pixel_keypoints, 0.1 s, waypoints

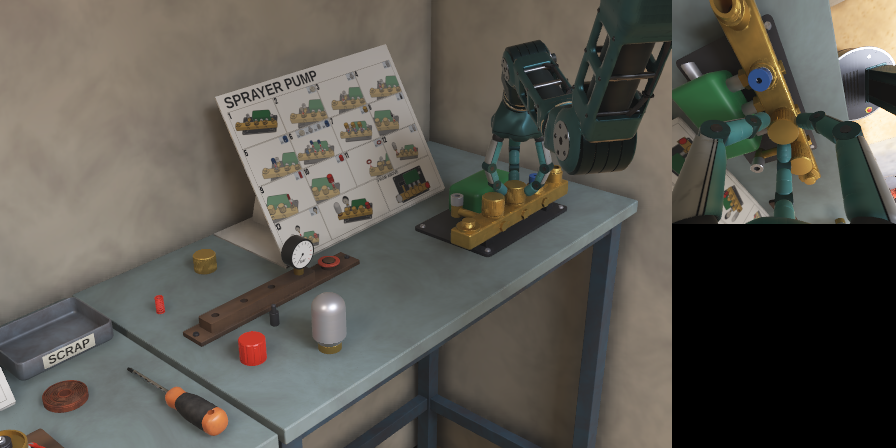R 310 -69 1548, 3 90 43, -10 43 -90, 36, tips 0 -28 152, 22 13 153, -22 13 152. Base. Camera 707, -3 -90 -44

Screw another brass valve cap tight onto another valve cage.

R681342500679434494674446506t500518493i479488489m520489489 B499500500
